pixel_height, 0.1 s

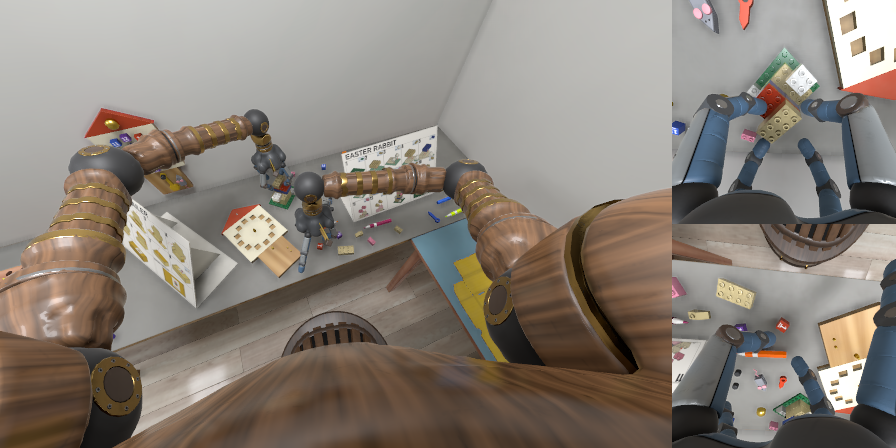R -70 753 377, 0 100 0, -95 0 32, 39, tips 0 -30 178, 146 0 158, 0 29 179, -146 0 158. L -262 765 655, 0 100 0, -35 0 -94, 73, tips 0 46 179, 46 0 179, 0 -46 179, -46 0 178. Base. Camera 857, 0 87 49, 100 0 0

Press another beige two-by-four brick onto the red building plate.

R317234103500499500508t500494501i500500500m500506500r501500501 L275178095500500500500t500500500i502500501m500500500r500500500
